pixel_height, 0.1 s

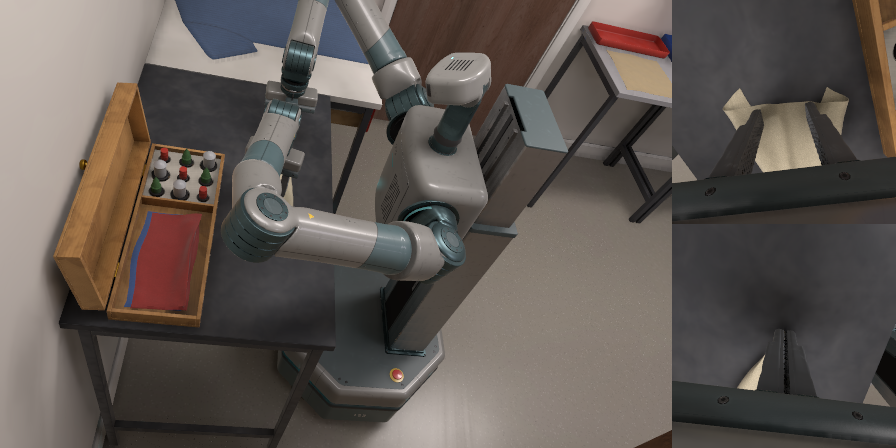R 91 1029 1130, 0 100 0, 100 0 3, 2. L 64 1029 905, 0 100 0, -98 0 20, 55. Base. Camera 1054, 18 76 63, 97 -23 0

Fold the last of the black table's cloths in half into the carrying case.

R281137026500500500499 L265199015500501500500 B500500500
